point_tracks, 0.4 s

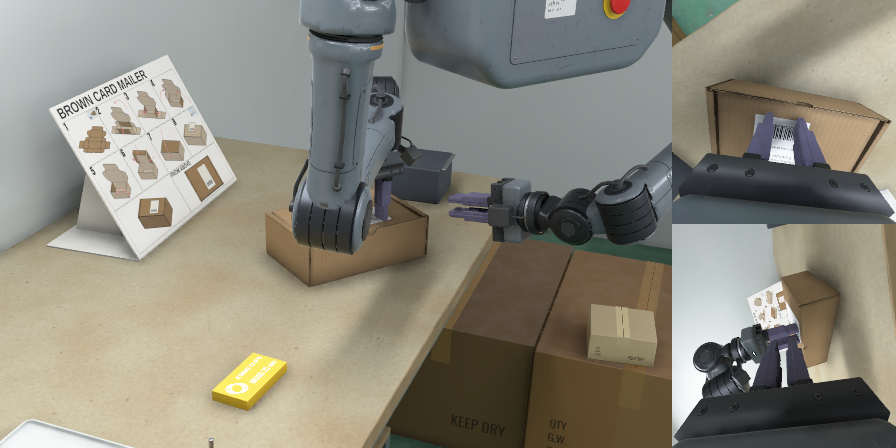R 205 -31 1529, -80 -10 60, 8 96 26, 13. L 62 -17 1590, -1 92 40, -85 20 -48, 30. Base. Camera 1517, 1 -92 -40
0: (523.9, 210.7, 1.457)
1: (457.2, 194.8, 1.524)
2: (458.2, 214.0, 1.533)
10: (372.6, 147.6, 1.542)
11: (358.4, 216.1, 1.578)
12: (382.4, 210.4, 1.602)
base: (0.000, 0.000, 0.000)

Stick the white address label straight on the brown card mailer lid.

0: (523.5, 210.3, 1.458)
1: (457.0, 194.4, 1.525)
2: (457.9, 213.6, 1.534)
10: (371.5, 146.1, 1.538)
11: (357.4, 214.5, 1.575)
12: (381.5, 208.9, 1.599)
